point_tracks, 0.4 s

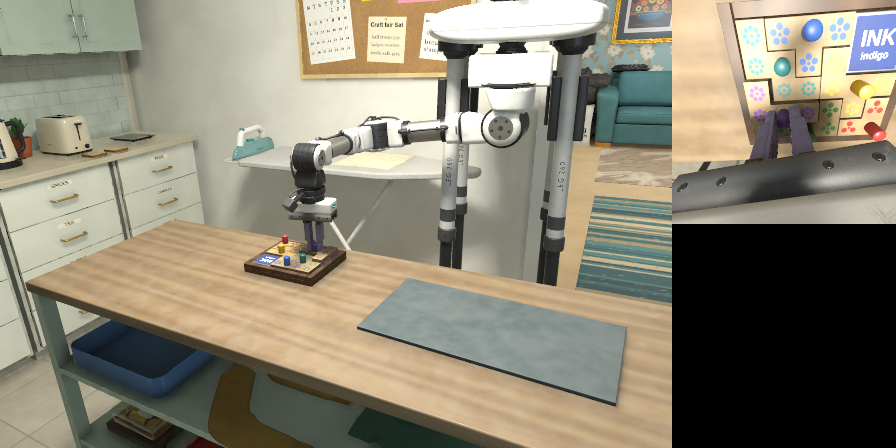R -52 54 1213, 5 94 35, -94 -7 33, 15. Base. Camera 518, -5 -94 -34
0: (310.8, 198.6, 1.171)
1: (320.8, 245.2, 1.207)
2: (307.8, 244.0, 1.218)
base: (0.000, 0.000, 0.000)

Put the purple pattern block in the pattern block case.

0: (311.0, 202.4, 1.174)
1: (318.2, 248.5, 1.213)
2: (310.8, 247.8, 1.219)
